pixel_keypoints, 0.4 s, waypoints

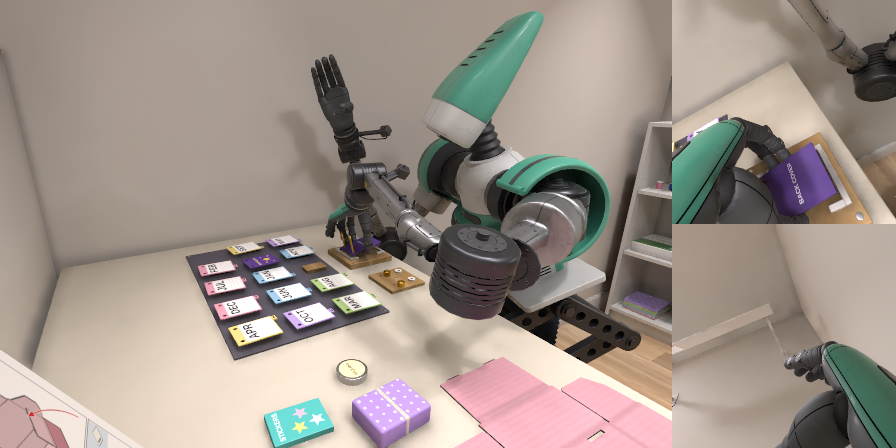R 1 -318 887, -15 -9 -98, -26 -96 13, 96, tips 15 -12 123, 21 106 124, 4 106 125, -13 107 122, -28 104 102. L 55 46 934, 18 90 41, 49 28 -82, 56, tips 14 -11 124, 22 -82 125, 3 -82 126, -15 -127 113, -32 -111 98. Base. Camera 362, -1 -95 -31

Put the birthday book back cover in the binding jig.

R506320500t500500500i500500500m500500500r500500500l500500500 L514461501530538504514524497t500498500i500501500m500502500r500500500l500499499 B500500500
